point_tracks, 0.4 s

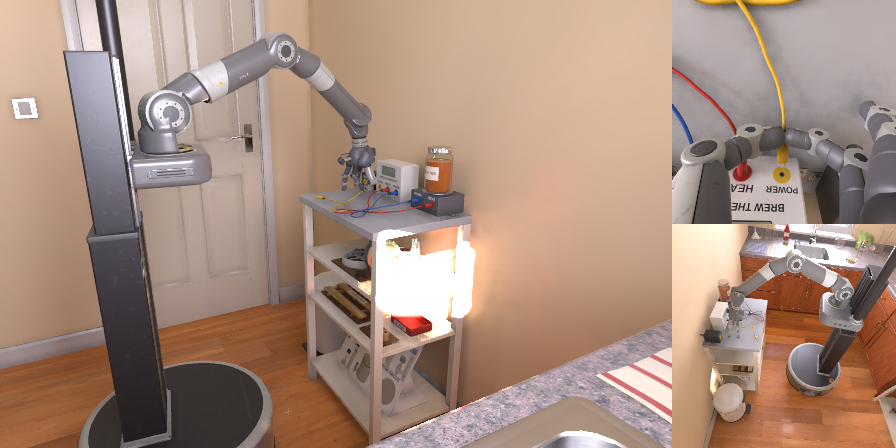R 107 -132 1761, 11 91 39, -53 -28 80, 0, tips 0 -11 158, 30 95 176, 0 10 160, -30 94 177. Base. Camera 1292, -1 -95 -30
0: (360.2, 158.5, 1.714)
1: (364.4, 189.3, 1.753)
2: (361.4, 188.1, 1.769)
3: (0.000, -0.011, 0.158)
4: (0.030, 0.095, 0.176)
5: (0.000, 0.010, 0.160)
6: (-0.030, 0.094, 0.177)
base: (0.000, 0.000, 0.000)

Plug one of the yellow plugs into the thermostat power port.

0: (362.9, 162.0, 1.726)
1: (367.1, 192.5, 1.765)
2: (364.1, 191.3, 1.781)
3: (0.000, -0.004, 0.153)
4: (0.030, 0.094, 0.176)
5: (0.000, -0.003, 0.152)
